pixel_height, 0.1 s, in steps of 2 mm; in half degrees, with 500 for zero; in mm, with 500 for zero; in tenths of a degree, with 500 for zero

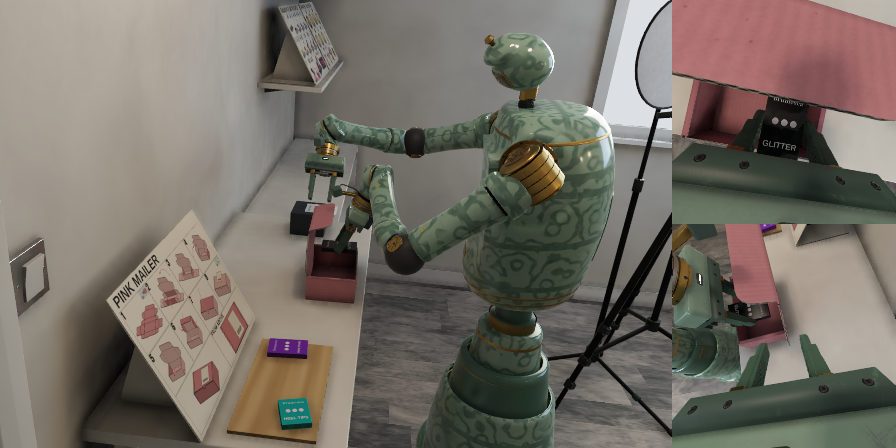R -6 561 1604, -9 79 -61, -99 -4 10, 44. L 55 649 1479, -42 91 2, 5 0 100, 53. Base. Camera 1551, 3 37 93, 100 -7 0

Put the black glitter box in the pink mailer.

R319195495 L335253434501501500494 B500500500
